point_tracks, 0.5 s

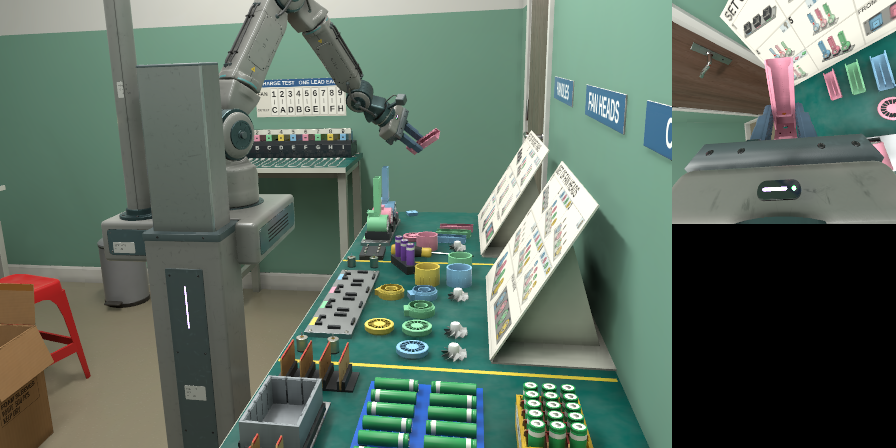R 236 -230 1840, 77 53 36, -25 76 -60, 30. Base. Camera 1285, -4 -97 -24
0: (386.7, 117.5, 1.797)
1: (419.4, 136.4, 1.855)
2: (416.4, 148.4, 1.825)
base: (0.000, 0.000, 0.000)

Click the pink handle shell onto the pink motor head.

0: (349.8, 143.6, 1.825)
1: (390.7, 154.5, 1.832)
2: (390.0, 157.9, 1.815)
